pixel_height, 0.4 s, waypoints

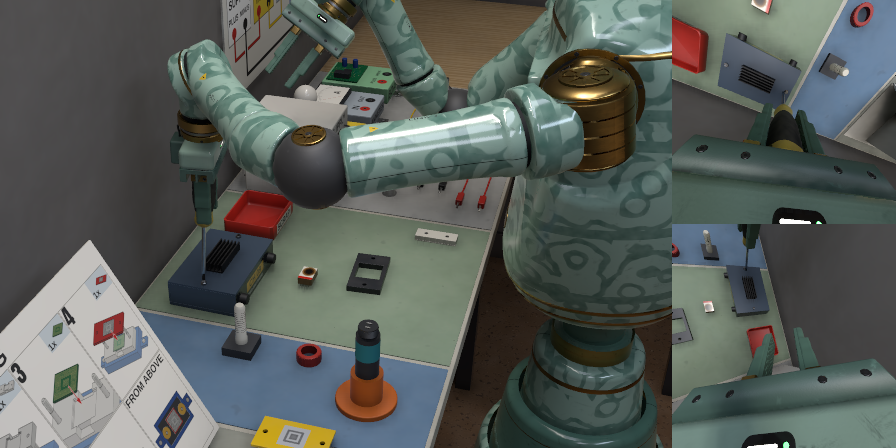R -82 620 1463, -61 72 -33, -79 -54 29, 28. L -181 727 1224, -3 100 2, -10 1 -100, 32. Base. Camera 900, 0 52 85, 100 -1 0

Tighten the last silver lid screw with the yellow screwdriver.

R280073280 L208215165497535497468 B500500500
